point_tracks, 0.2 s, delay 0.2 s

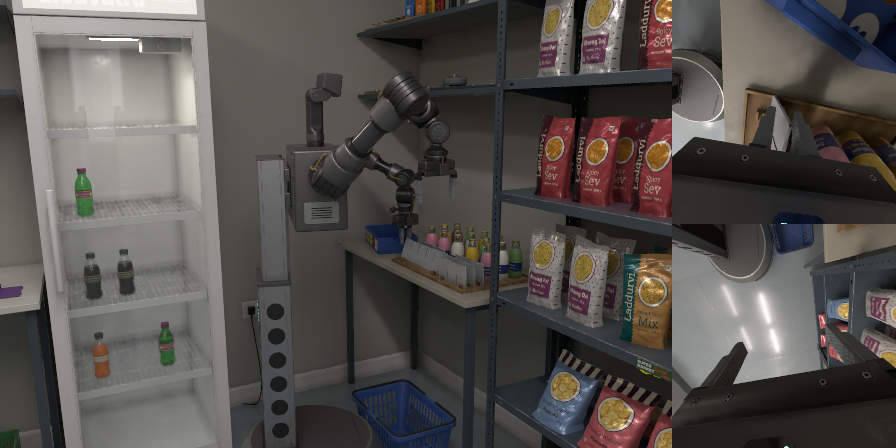R 317 -82 1893, 2 98 20, 91 -10 41, 110. L 316 75 2712, 2 98 19, 92 -9 39, 24. Base. Camera 1499, -2 -98 -20
0: (435.5, 159.4, 1.869)
1: (417.4, 198.8, 1.866)
2: (451.8, 195.6, 1.919)
10: (404.4, 213.6, 2.689)
11: (408.6, 239.0, 2.720)
12: (400.2, 240.1, 2.703)
base: (0.000, 0.000, 0.000)

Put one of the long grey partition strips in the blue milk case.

0: (435.4, 159.3, 1.869)
1: (417.3, 198.8, 1.866)
2: (451.7, 195.6, 1.919)
10: (401.1, 213.9, 2.683)
11: (405.4, 239.4, 2.714)
12: (396.9, 240.5, 2.697)
